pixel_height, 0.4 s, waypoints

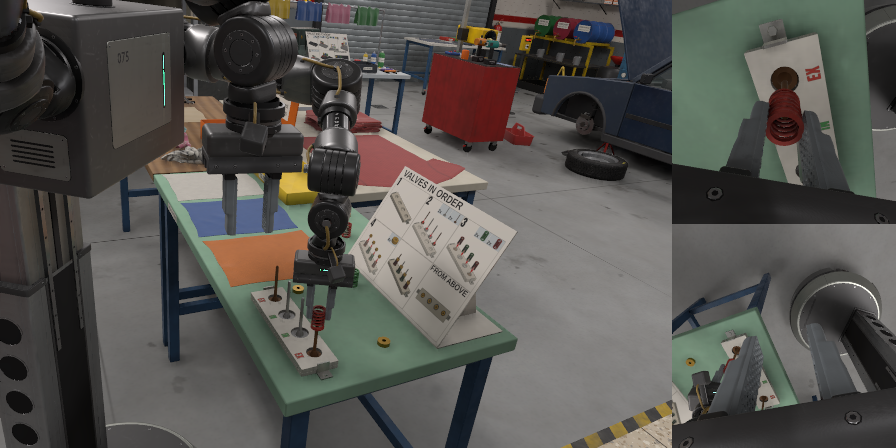R -78 285 612, 0 100 0, -93 0 -36, 36. L 31 582 876, 0 100 0, -100 0 0, 25. Base. Camera 697, 4 41 91, 99 -11 0

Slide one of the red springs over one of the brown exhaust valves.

R248222412 L317316103500500500475 B500500500
